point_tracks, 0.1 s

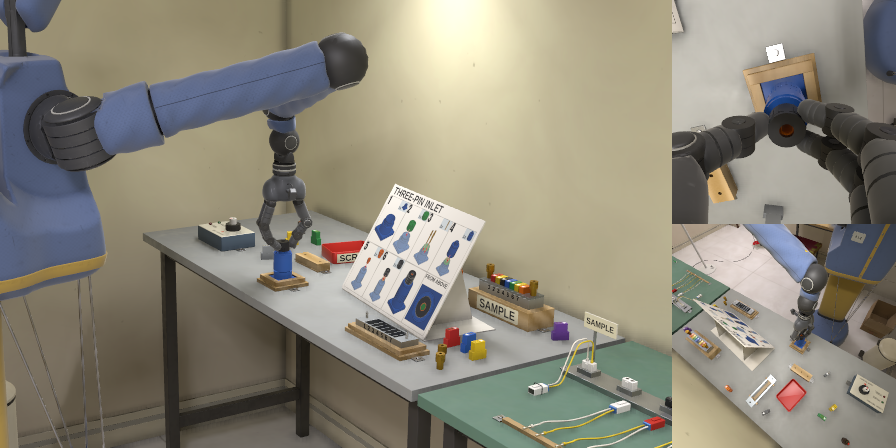R -134 44 2802, -2 97 25, -96 5 -26, 22, tips 0 -23 175, 15 21 177, -15 22 177. Camera 859, 1 -97 -25
0: (283.2, 194.8, 2.772)
1: (290.9, 239.6, 2.808)
2: (275.0, 240.5, 2.797)
3: (0.000, -0.023, 0.175)
4: (0.015, 0.021, 0.177)
5: (-0.015, 0.022, 0.177)

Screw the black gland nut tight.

0: (283.6, 195.6, 2.770)
1: (288.6, 241.2, 2.799)
2: (278.2, 240.6, 2.802)
3: (0.000, -0.003, 0.168)
4: (0.015, 0.005, 0.172)
5: (-0.015, 0.007, 0.172)
